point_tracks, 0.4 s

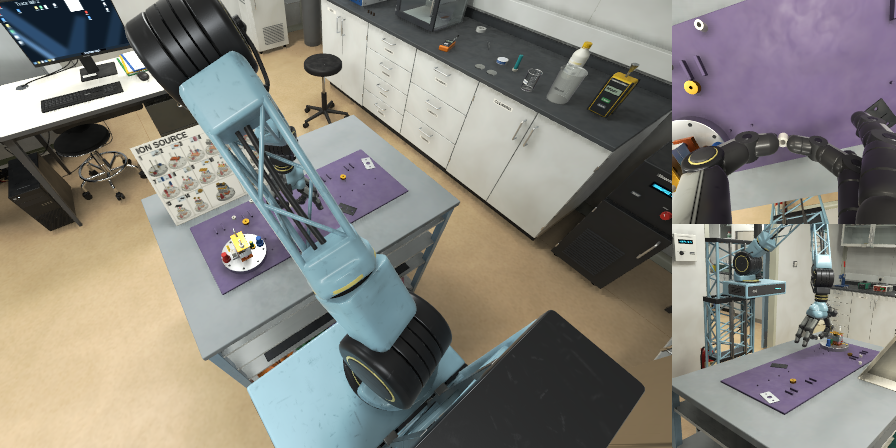R -156 -65 1064, 0 60 80, 96 -23 17, 8, tips 0 -18 157, 30 96 176, 0 13 160, -30 96 176. Base. Camera 913, 0 -61 -80
0: (285.8, 179.8, 0.968)
1: (286.4, 205.3, 1.062)
2: (294.3, 203.5, 1.066)
3: (0.000, -0.018, 0.157)
4: (0.030, 0.096, 0.176)
5: (0.000, 0.013, 0.160)
6: (-0.030, 0.096, 0.176)
base: (0.000, 0.000, 0.000)

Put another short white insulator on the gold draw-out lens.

0: (255.2, 189.0, 0.917)
1: (260.1, 215.4, 1.008)
2: (265.6, 212.9, 1.015)
3: (0.000, -0.014, 0.155)
4: (0.030, 0.095, 0.176)
5: (0.000, 0.006, 0.156)
6: (-0.030, 0.095, 0.176)
